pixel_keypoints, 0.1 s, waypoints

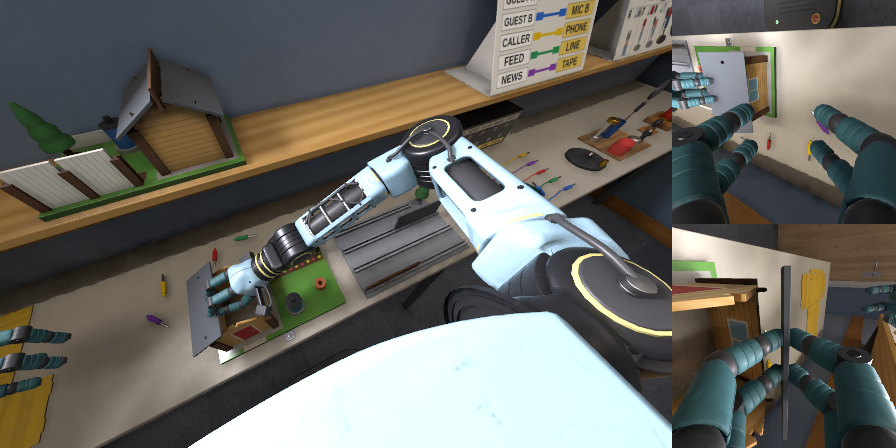R -258 172 480, -79 59 16, -43 -34 -84, 0, tips 18 -6 130, 19 9 130, -19 8 131, -19 -6 131. L -456 213 348, 45 33 83, -78 60 18, 49, tips 19 33 131, 19 -33 131, -19 -33 131, -19 33 131. Base. Head -26 54. Camera 1410, 0 -58 -81

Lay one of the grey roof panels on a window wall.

R424573520389618523378617512t500521488i500468479m500466476r500532477 L096731499196719500222684499t500500500i500500500r500500500 B500500500 E503498
